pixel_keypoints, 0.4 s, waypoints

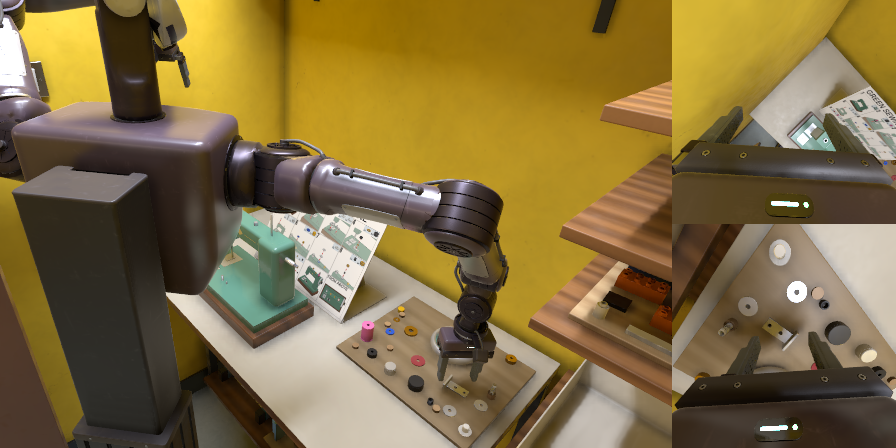R 273 338 995, -6 87 48, -100 -3 -7, 65. L -469 -395 1217, 0 63 78, 99 10 -7, 110. Base. Camera 822, 6 -87 -48

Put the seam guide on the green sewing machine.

R631670507640735496602723515 L316223500 B500500500
